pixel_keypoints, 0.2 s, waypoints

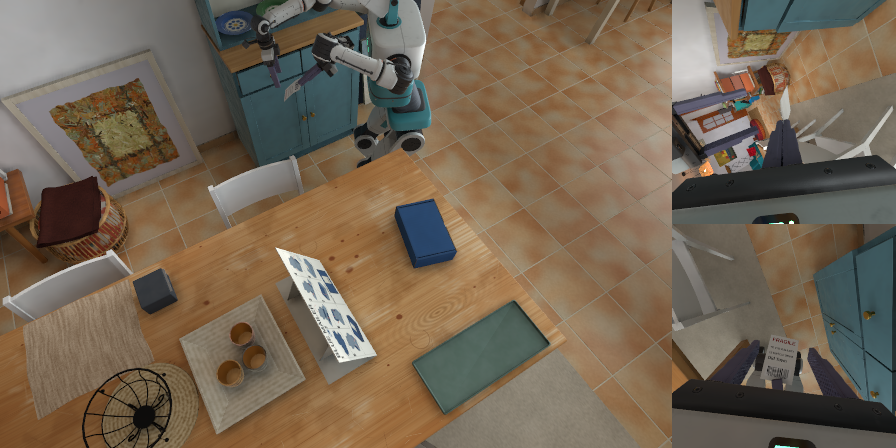R -265 -669 1812, 15 50 85, -4 -86 51, 90. L -160 -656 1839, -79 53 32, 56 40 73, 0. Base. Camera 1429, -1 -50 -86

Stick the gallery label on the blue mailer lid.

R434247499441293500442269500 L485263500466289498464287502 B484500523
